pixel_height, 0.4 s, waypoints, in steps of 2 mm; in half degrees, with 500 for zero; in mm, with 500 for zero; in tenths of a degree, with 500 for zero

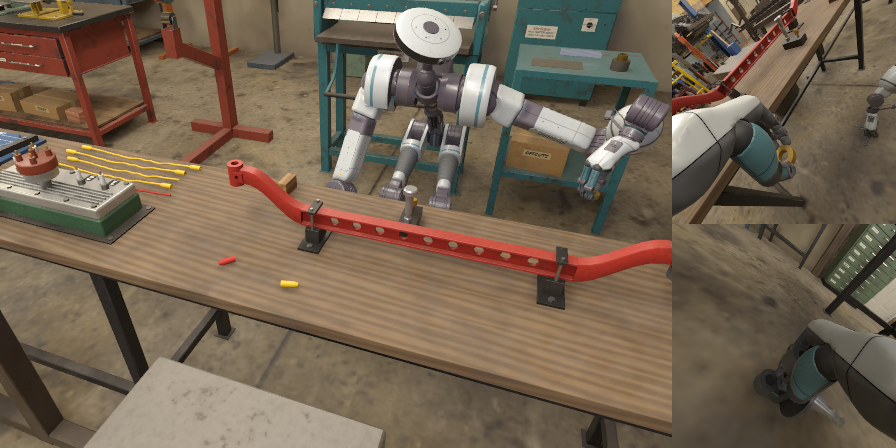R 336 1522 1394, 9 100 -3, 91 -10 -40, 0, tips 21 50 149, 30 61 153, 6 72 154. L 755 732 1202, 0 100 -1, 83 0 55, 30, tips 21 -28 153, 31 -78 154, 5 -80 154. Base. Camera 1578, 0 58 82, 100 1 0

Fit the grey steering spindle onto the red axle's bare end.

R417321038486499509500t504524490i498481491m501491495 L590189423500500500485t504463488i498521493m501514494 B500500500
